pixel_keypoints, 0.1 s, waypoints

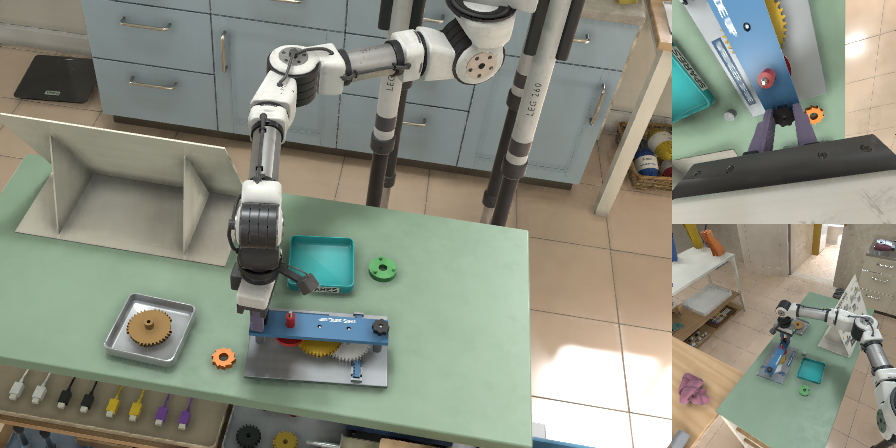R -128 156 1326, -6 69 72, -18 70 -69, 26. Base. Camera 2008, 6 -69 -72

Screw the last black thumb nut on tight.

R423568501425629494422643507 B500500500
